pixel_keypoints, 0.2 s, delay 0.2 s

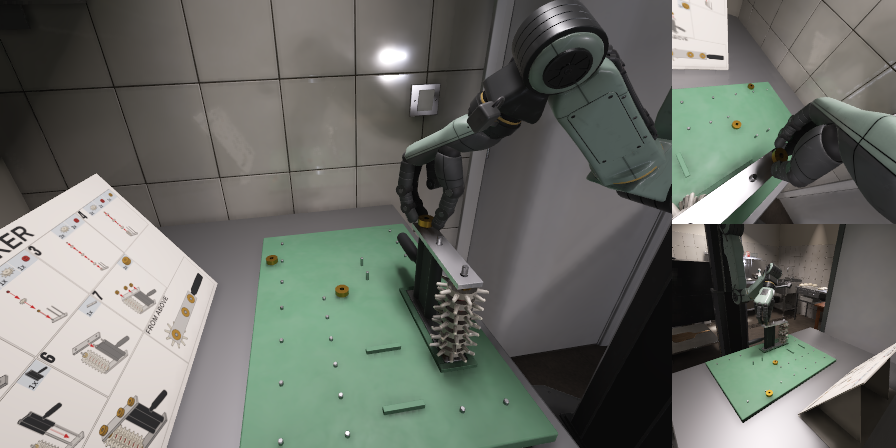R 148 -15 512, 4 89 46, -59 -35 73, 21, tips 18 36 149, 31 76 150, 8 75 150, -14 51 67. Base. Camera 422, -4 -89 -46

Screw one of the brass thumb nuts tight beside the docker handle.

R597374500604491501576480499t500496500i500505500m500504500r500499502 B500500500
